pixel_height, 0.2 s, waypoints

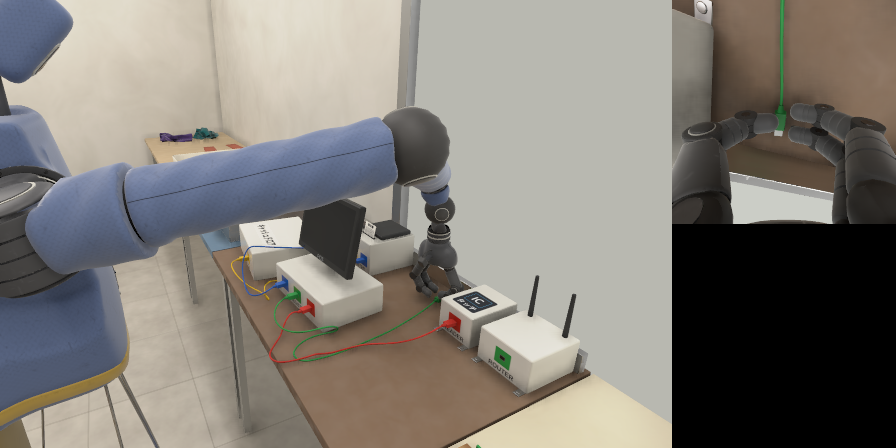R 279 640 1061, 6 100 5, -67 0 74, 12, tips 0 -18 159, 15 16 160, -15 16 160. Base. Camera 658, 0 37 93, 100 0 0

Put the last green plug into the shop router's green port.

R435295018501499499505t500498500i500503500m500503500 B500500500
